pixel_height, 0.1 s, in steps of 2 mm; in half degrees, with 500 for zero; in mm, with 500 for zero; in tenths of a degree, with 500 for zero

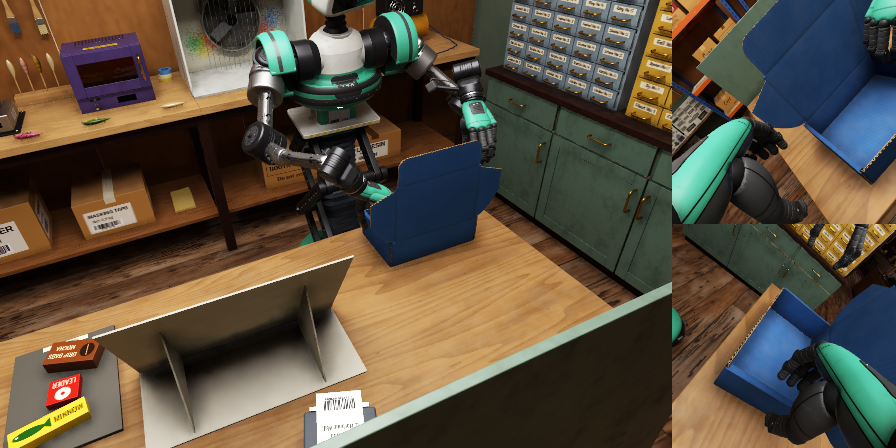R 57 695 975, -1 100 1, 93 0 38, 42, tips 15 19 125, 21 76 125, 4 75 125, -12 76 122, -27 77 109. L 324 609 1140, 3 99 -11, -11 11 99, 68, tips 15 -5 124, 21 -88 126, 4 -88 125, -13 -89 122, -26 -87 110. Base. Camera 1584, -4 58 81, 100 6 0

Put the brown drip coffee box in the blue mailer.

R371205466500503500517t500489500i500510500m500511500r500510500l500510500 L470153488500500500501t500500500i500500500m500500500r500500500l499496499 B500500500
